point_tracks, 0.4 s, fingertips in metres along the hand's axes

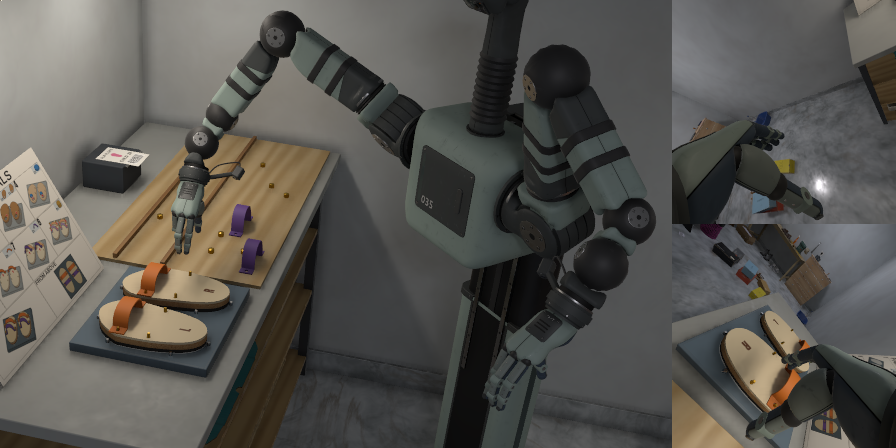R -302 30 1836, -9 88 46, -19 44 -88, 81, tips 13 -8 104, 20 86 105, 5 87 105, -8 35 52. L 250 221 1221, -9 87 49, 83 -21 52, 81, tips 13 10 103, 18 -89 104, 3 -90 105, -11 -90 102. Base. Camera 1051, 9 -87 -48
0: (190.7, 185.5, 1.781)
1: (197.4, 227.0, 1.881)
2: (181.3, 248.8, 1.792)
3 thumb: (0.013, -0.008, 0.104)
4 index: (0.020, 0.086, 0.105)
5 middle: (0.005, 0.087, 0.105)
6 ring: (-0.008, 0.035, 0.052)
10: (532.9, 311.7, 1.162)
11: (541.3, 372.0, 1.247)
12: (488.7, 393.9, 1.195)
13 thumb: (0.013, 0.010, 0.103)
14 index: (0.018, -0.089, 0.104)
15 middle: (0.003, -0.090, 0.105)
16 ring: (-0.011, -0.090, 0.102)
base: (0.000, 0.000, 0.000)

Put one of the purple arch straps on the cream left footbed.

0: (240.7, 177.2, 1.863)
1: (244.9, 217.0, 1.963)
2: (231.7, 237.7, 1.875)
3 thumb: (0.013, -0.009, 0.104)
4 index: (0.020, 0.087, 0.105)
5 middle: (0.005, 0.088, 0.105)
6 ring: (-0.008, 0.034, 0.055)
10: (532.1, 311.9, 1.162)
11: (540.7, 372.3, 1.247)
12: (488.1, 394.2, 1.195)
